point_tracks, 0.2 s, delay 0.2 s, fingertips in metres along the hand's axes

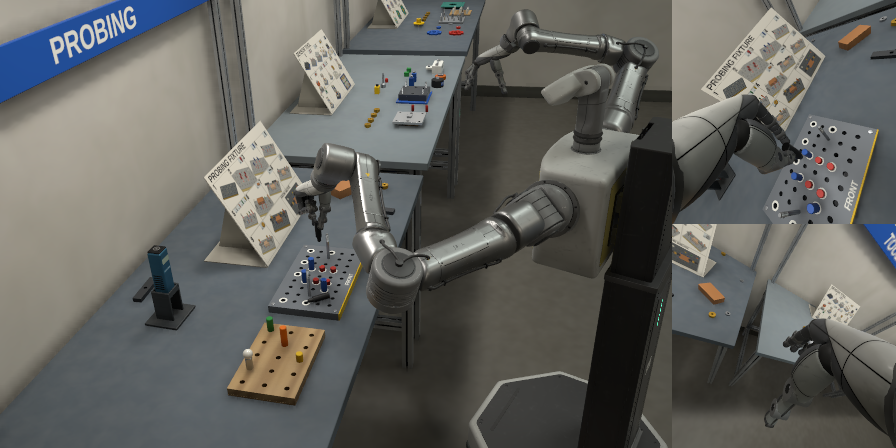R 483 -438 2187, 6 87 48, -81 -24 53, 104, tips 9 -10 133, 25 112 135, 7 113 135, -11 113 131. L -48 -4 1720, 5 88 48, 63 34 -70, 3, tips 16 -37 134, 18 -64 135, 7 -48 68, -11 -46 60. Base. Camera 1000, -5 -87 -48
0: (486.6, 50.1, 2.129)
1: (502.9, 89.8, 2.154)
2: (467.1, 84.7, 2.219)
3 thumb: (0.009, -0.010, 0.133)
4 index: (0.025, 0.112, 0.135)
5 middle: (0.007, 0.113, 0.135)
6 ring: (-0.011, 0.113, 0.131)
10: (312.7, 178.3, 1.662)
11: (318.8, 222.8, 1.712)
12: (313.3, 219.8, 1.728)
13 thumb: (0.016, -0.037, 0.134)
14 index: (0.018, -0.064, 0.135)
15 middle: (0.007, -0.048, 0.068)
16 ring: (-0.011, -0.046, 0.060)
base: (0.000, 0.000, 0.000)

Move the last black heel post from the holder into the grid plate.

0: (486.8, 50.2, 2.129)
1: (502.9, 89.9, 2.155)
2: (467.2, 84.7, 2.220)
10: (323.3, 171.3, 1.747)
11: (328.4, 213.6, 1.798)
12: (323.7, 211.1, 1.812)
13 thumb: (0.017, -0.047, 0.131)
14 index: (0.019, -0.054, 0.132)
16 ring: (-0.011, -0.046, 0.061)
